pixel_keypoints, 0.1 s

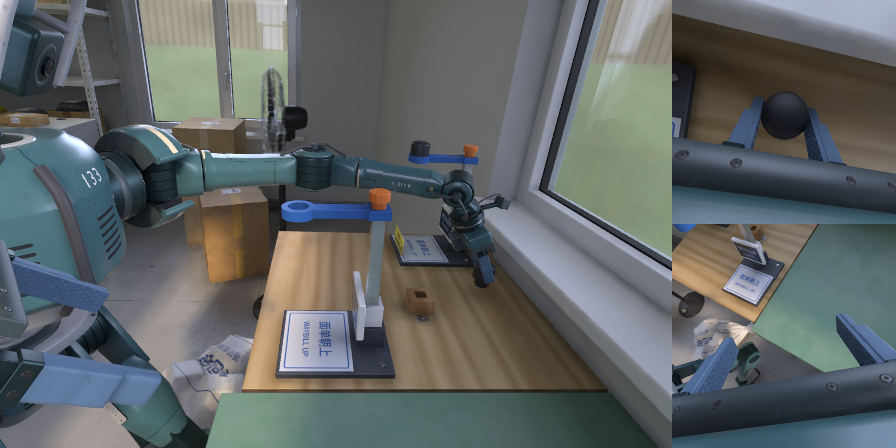R -168 82 282, 50 43 75, 67 35 -65, 110. L 326 103 844, 40 84 38, 2 40 -92, 44. Base. Camera 478, 4 -92 -40

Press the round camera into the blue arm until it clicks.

R098589500 L623477477641559481634540472 B500500500
